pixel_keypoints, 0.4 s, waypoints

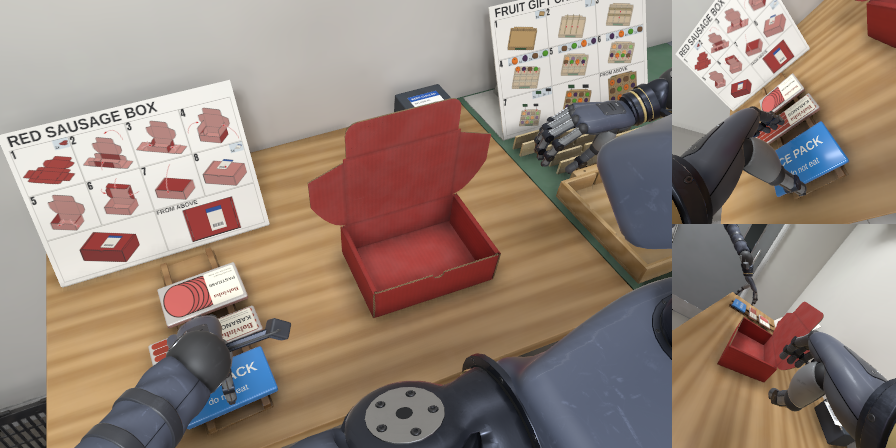R 398 -110 960, -46 66 60, -87 -21 -44, 50, tips 15 14 124, 21 79 125, 4 80 125, -13 80 122, -27 82 109. L -177 215 827, 4 67 74, 41 66 -63, 96, tips 15 10 124, 22 -103 125, 4 -104 125, -12 -104 122, -27 -99 105. Base. Camera 832, -4 -67 -74

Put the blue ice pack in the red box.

R771328500t500500500r500500500l500500500 L375677548401781545381690541t500501500i500500500m500500500r500499500l499497498 B500500500
